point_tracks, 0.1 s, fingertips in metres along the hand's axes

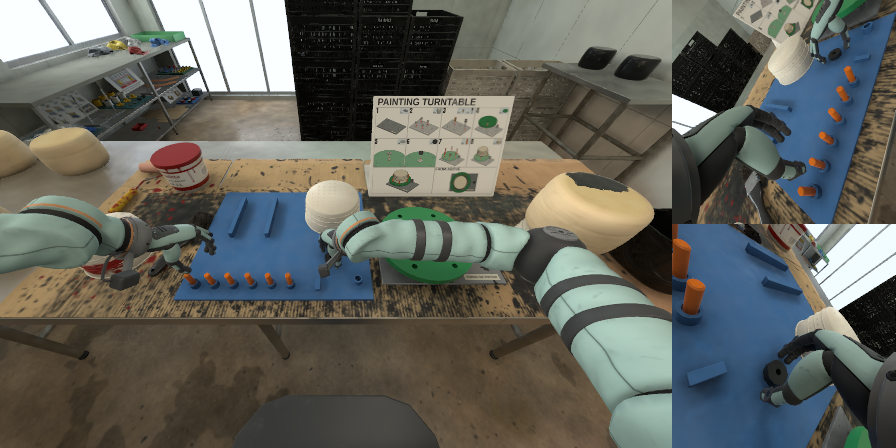R -12 82 569, -1 67 74, -47 -65 59, 48, tips 13 9 105, 20 70 106, 5 70 105. L -283 72 459, 0 67 74, -48 65 -59, 40, tips 13 -13 105, 20 -66 105, 5 -66 105. Base. Head 0 40. Camera 1362, 0 -67 -74
0: (329.7, 223.6, 0.480)
1: (336.6, 265.6, 0.549)
2: (324.4, 245.9, 0.589)
3 thumb: (0.013, 0.009, 0.105)
4 index: (0.020, 0.070, 0.106)
5 middle: (0.005, 0.070, 0.105)
10: (164.3, 217.4, 0.371)
11: (184.3, 269.3, 0.441)
12: (209.1, 247.5, 0.477)
13 thumb: (0.013, -0.013, 0.105)
14 index: (0.020, -0.066, 0.105)
15 middle: (0.005, -0.066, 0.105)
base: (0.000, 0.000, 0.000)
head: (0.000, 0.700)

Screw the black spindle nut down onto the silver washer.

0: (329.7, 223.9, 0.480)
1: (336.6, 265.9, 0.548)
2: (324.4, 246.2, 0.588)
3 thumb: (0.013, 0.011, 0.105)
4 index: (0.020, 0.068, 0.106)
5 middle: (0.005, 0.068, 0.105)
10: (164.4, 217.4, 0.371)
11: (184.3, 269.3, 0.441)
12: (209.2, 247.5, 0.477)
13 thumb: (0.012, -0.013, 0.105)
15 middle: (0.005, -0.065, 0.105)
head: (-0.002, 0.700)
